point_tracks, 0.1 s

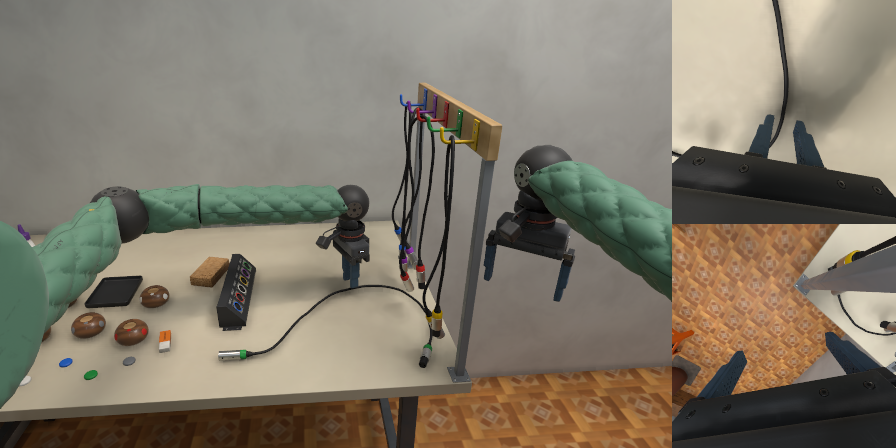R 336 106 801, 1 91 42, -82 -23 52, 110. L 37 140 1132, 1 91 42, -43 -38 82, 28. Camera 644, -1 -90 -43
0: (533.0, 221.3, 0.750)
1: (560.4, 292.9, 0.767)
2: (485.3, 271.3, 0.835)
10: (349.6, 235.9, 1.081)
11: (345.4, 273.4, 1.152)
12: (354.1, 282.5, 1.112)

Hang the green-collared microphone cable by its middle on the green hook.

0: (533.2, 221.5, 0.750)
1: (560.6, 293.1, 0.767)
2: (485.5, 271.4, 0.835)
10: (349.2, 242.7, 1.089)
11: (345.0, 279.6, 1.160)
12: (353.6, 288.8, 1.120)
